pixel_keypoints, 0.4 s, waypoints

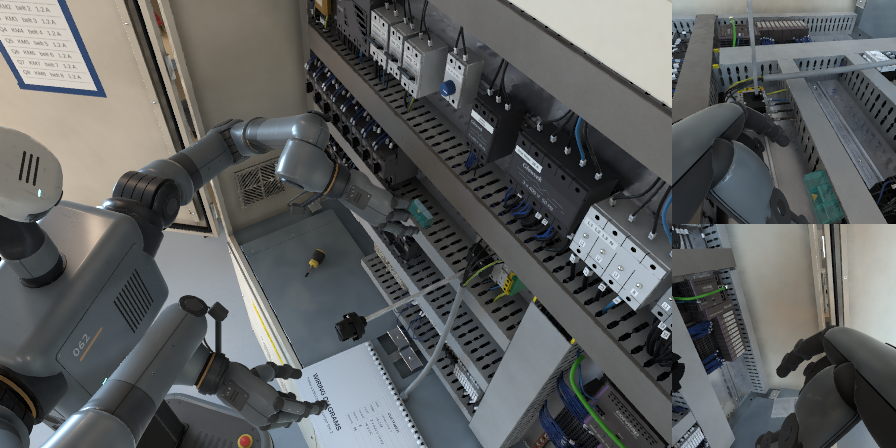R -49 269 841, 72 17 67, 50 54 -68, 40, tips 16 8 123, 27 85 125, 6 44 75, -13 41 67. L 121 -25 1012, 67 2 74, -60 -58 55, 55, tips 16 3 124, 28 -95 125, 6 -44 75, -13 -40 67. Camera 1974, -2 -64 -77

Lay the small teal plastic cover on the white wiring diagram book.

R406754500459727502478772498t500500500i500500500m500500500r500500500 L523474505552463502574494505t501496501i500503501m500500500r500500500
